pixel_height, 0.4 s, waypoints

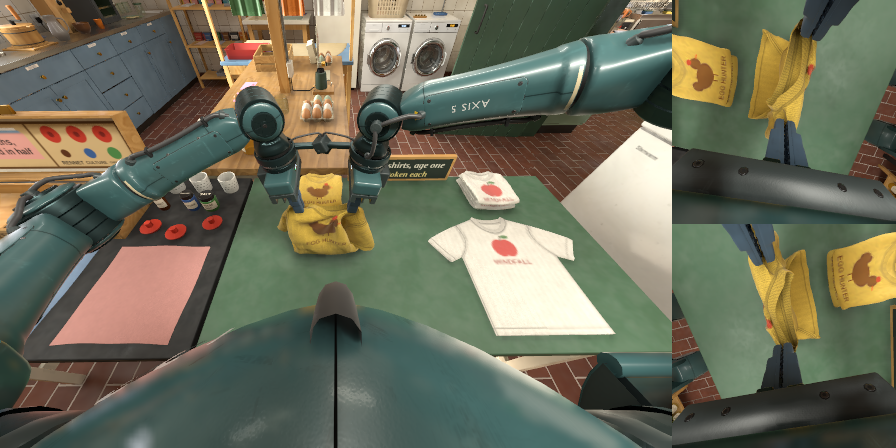R 37 352 348, -14 99 8, 0 -8 100, 2. L -83 355 350, 14 99 7, 2 7 -100, 3. Base. Head 0 50. Camera 550, 0 77 64, 100 0 0

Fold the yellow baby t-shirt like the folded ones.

R351226190500500500498 L294225187499500501497 B500500500
